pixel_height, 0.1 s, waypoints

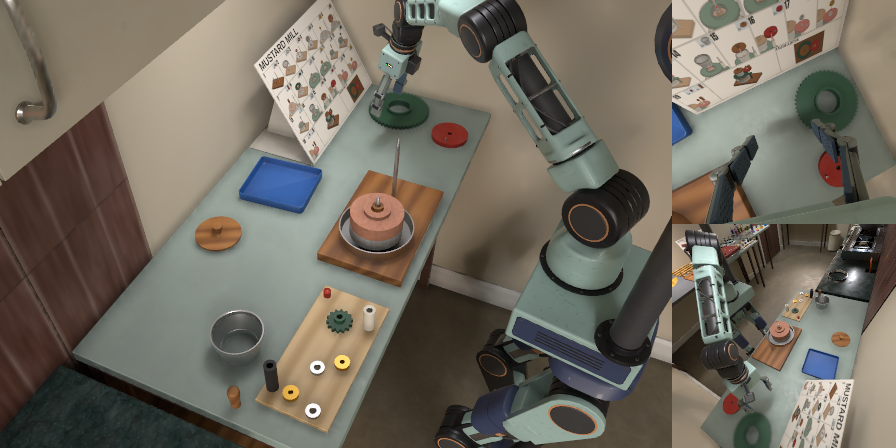R 135 934 1364, -12 97 22, 58 -11 81, 92. Base. Camera 1070, 0 72 70, 100 0 0

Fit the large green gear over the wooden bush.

R392092119502521508500 B500499500
